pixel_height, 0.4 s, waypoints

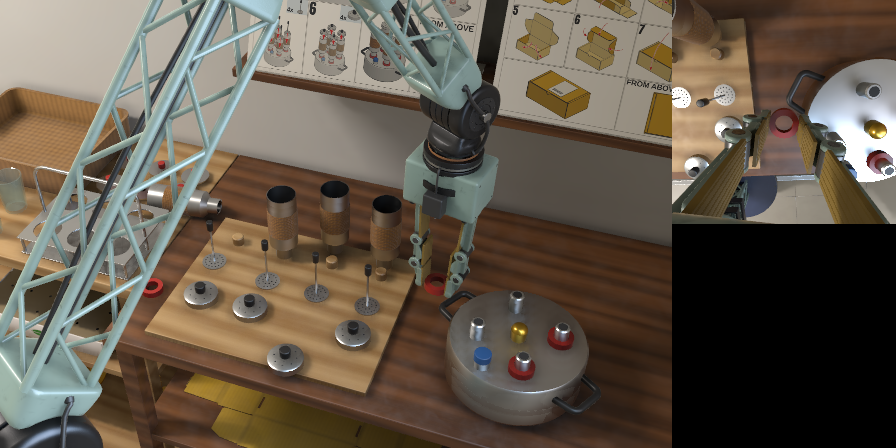R 166 982 1032, -2 100 0, 85 2 -52, 40. Camera 1145, 0 64 76, 100 0 0

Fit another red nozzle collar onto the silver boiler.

R513274173500488498488
